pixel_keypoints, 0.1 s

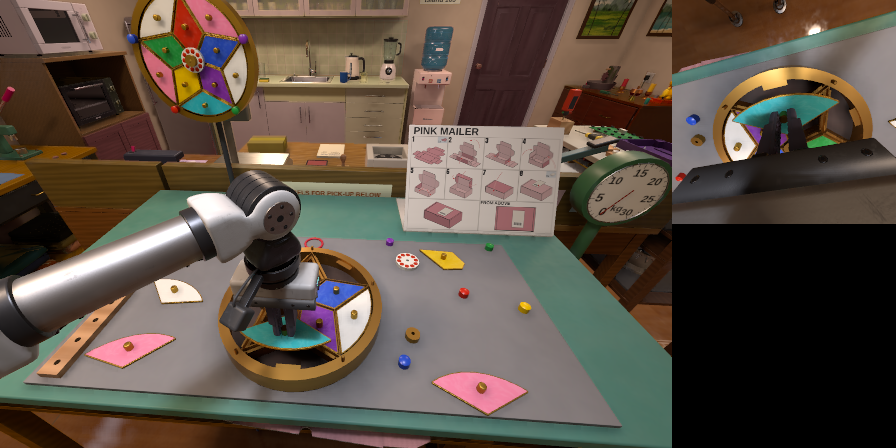R -81 162 436, 0 82 57, -100 -4 6, 11. Base. Head 4 35. Camera 1342, 0 -82 -57

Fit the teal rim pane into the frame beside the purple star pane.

R444587492459666496446665493
